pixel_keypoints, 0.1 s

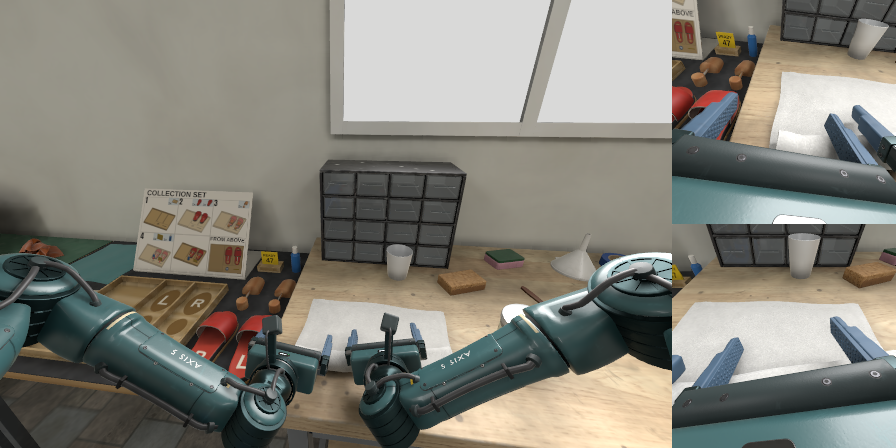R 97 223 545, 14 -8 99, 97 -18 -16, 109. L -74 223 534, 12 -9 99, 98 18 -11, 110. Base. Camera 462, 0 -92 -40

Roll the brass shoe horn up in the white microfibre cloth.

R548709532514663526578650524 L443723516496679512432655513 B500500500
